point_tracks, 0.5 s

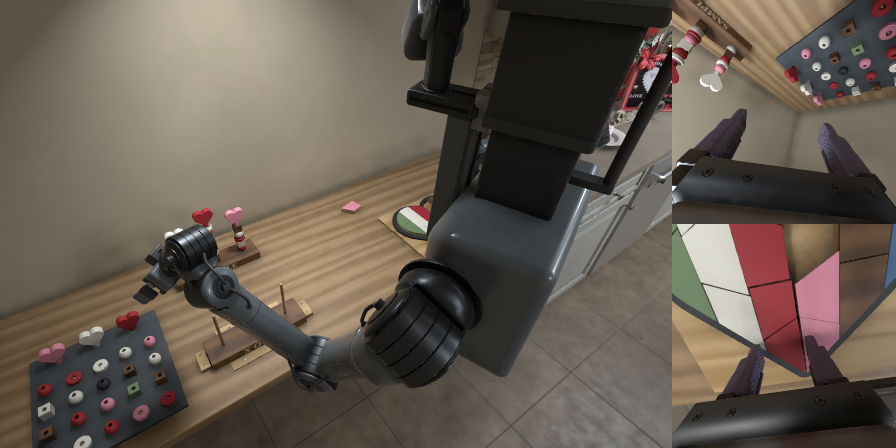R 404 19 1306, 2 77 64, 84 -36 41, 55. L -380 115 816, -61 35 71, -35 69 -64, 94. Base. Camera 903, -1 -77 -64
0: (460.4, 200.1, 1.230)
1: (445.7, 232.7, 1.291)
2: (461.4, 224.7, 1.322)
10: (174.5, 261.6, 0.731)
11: (138.6, 298.9, 0.780)
12: (173.1, 257.1, 0.853)
base: (0.000, 0.000, 0.000)

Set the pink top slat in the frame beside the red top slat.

0: (478.1, 192.5, 1.239)
1: (464.1, 226.9, 1.293)
2: (476.4, 215.9, 1.338)
10: (174.6, 261.6, 0.731)
11: (138.6, 298.9, 0.780)
12: (173.2, 257.1, 0.853)
